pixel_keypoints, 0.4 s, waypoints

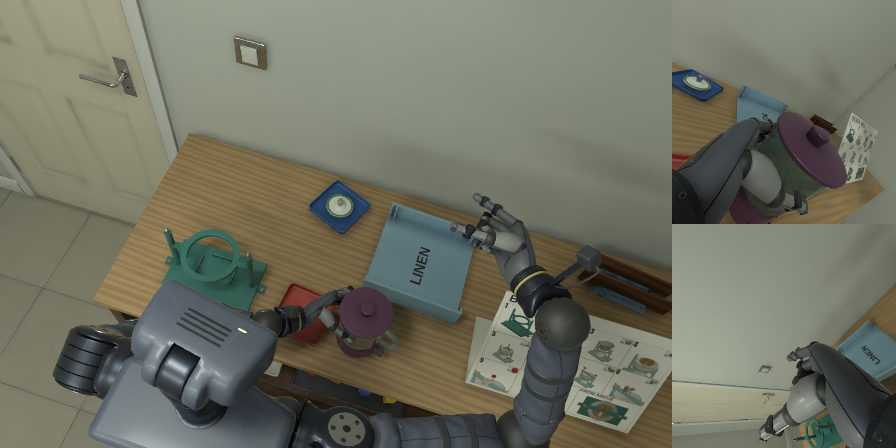R 216 -19 887, -82 -53 22, 48 -43 76, 72, tips 15 -12 123, 15 105 124, 6 44 75, -10 40 66, -22 39 60. L 51 229 1319, 88 45 15, -33 80 -50, 96, tips 15 10 123, 20 -111 121, 3 -110 123, -13 -107 122, -28 -104 103. Base. Camera 1399, 8 -51 -85

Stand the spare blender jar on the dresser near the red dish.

R697541499622499502638466497t500500500i500500501m500500500r500500500l500500500 L477619520513681521526622517t502449497i500541505m501521502r500513503l500500500 B500500500
